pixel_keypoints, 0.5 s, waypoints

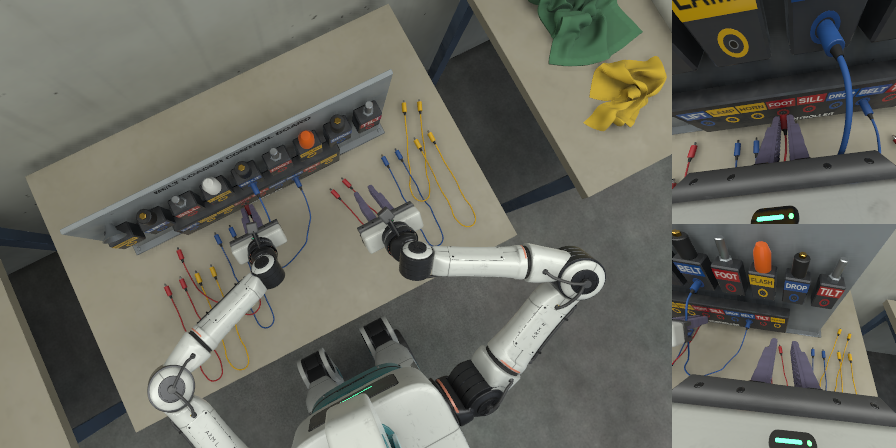R 70 -69 1061, -32 -54 78, 89 -45 6, 25. L -235 -33 1207, -32 -54 78, 89 -45 5, 12. Base. Camera 1284, 0 -12 -99

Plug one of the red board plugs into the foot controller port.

L418509502413469501406474502 B500500500
